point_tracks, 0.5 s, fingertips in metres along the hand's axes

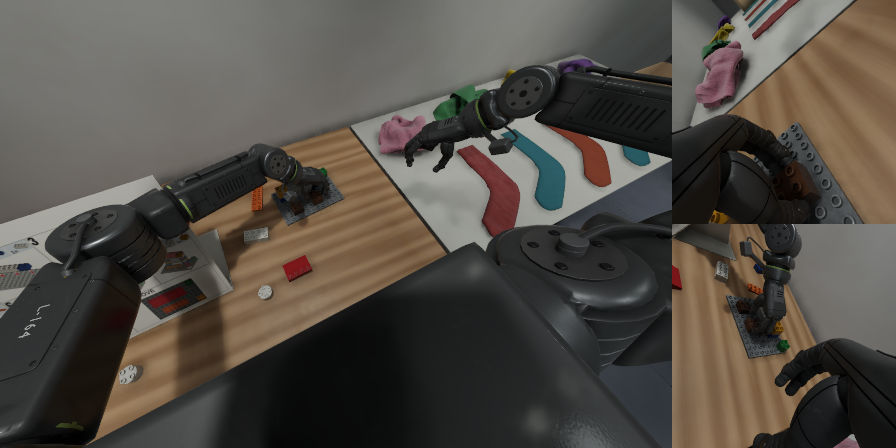R 198 -135 505, 0 51 86, -91 -35 21, 44, tips 13 11 104, 20 68 105, 5 68 105, -8 34 55, -18 33 50. L -58 -81 660, 1 52 86, -85 45 -27, 26, tips 13 -19 104, 20 -58 105, 5 -58 105, -9 -35 47, -18 -35 43. Base. Camera 560, 0 -50 -86
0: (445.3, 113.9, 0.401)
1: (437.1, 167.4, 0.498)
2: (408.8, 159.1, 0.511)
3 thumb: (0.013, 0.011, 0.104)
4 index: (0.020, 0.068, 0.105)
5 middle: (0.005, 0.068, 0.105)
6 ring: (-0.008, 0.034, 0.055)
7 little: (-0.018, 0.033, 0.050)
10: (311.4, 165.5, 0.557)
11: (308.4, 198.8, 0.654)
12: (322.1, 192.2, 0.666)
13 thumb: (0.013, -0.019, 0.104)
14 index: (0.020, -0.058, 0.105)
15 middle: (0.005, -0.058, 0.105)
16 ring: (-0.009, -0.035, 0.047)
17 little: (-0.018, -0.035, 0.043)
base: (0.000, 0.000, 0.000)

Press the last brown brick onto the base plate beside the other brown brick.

0: (445.4, 114.0, 0.401)
1: (437.1, 167.5, 0.498)
2: (408.9, 159.1, 0.511)
4 index: (0.019, 0.067, 0.105)
7 little: (-0.018, 0.033, 0.049)
10: (311.5, 167.6, 0.563)
11: (310.7, 199.2, 0.662)
12: (319.8, 194.8, 0.670)
13 thumb: (0.015, -0.044, 0.096)
14 index: (0.018, -0.044, 0.101)
15 middle: (0.005, -0.048, 0.100)
16 ring: (-0.008, -0.035, 0.047)
